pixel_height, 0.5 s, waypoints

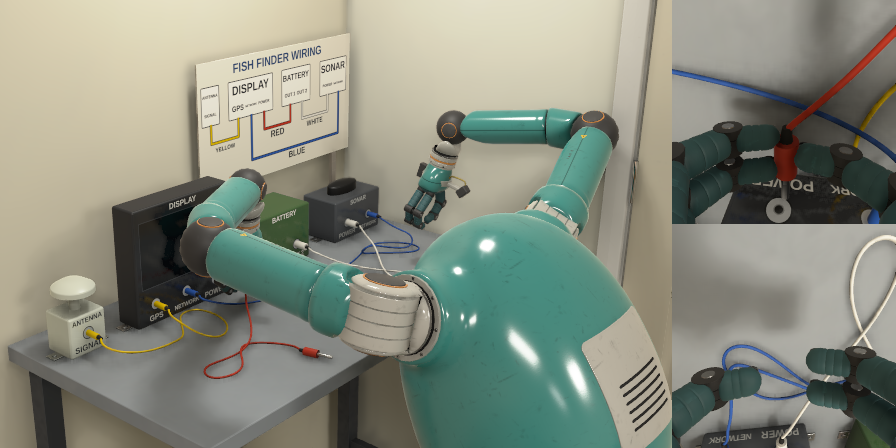R 198 784 2090, -25 97 6, -58 -10 -81, 27, tips 0 -23 129, 12 22 130, -12 22 130. L -184 831 1840, -10 98 19, -62 9 -78, 9, tips 0 15 129, 12 -11 131, -12 -11 131. Base. Camera 869, 0 35 94, 100 -1 0

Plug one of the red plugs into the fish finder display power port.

R420224085500500500501t500499500i500500500m500500500 L237287038499504499491t500485490i500512494m500512493 B500500500
